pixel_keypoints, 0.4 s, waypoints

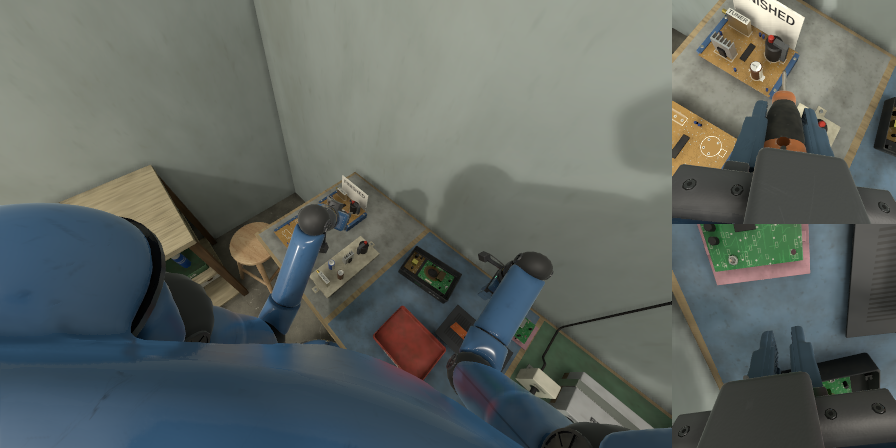R 507 234 760, 1 56 83, -72 58 -39, 16. L 19 -29 740, 32 -9 94, 89 38 -26, 33. Base. Camera 1622, 0 -56 -83

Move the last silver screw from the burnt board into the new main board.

R632565526618581523613592522 L492489500511489501499482498 B500500500
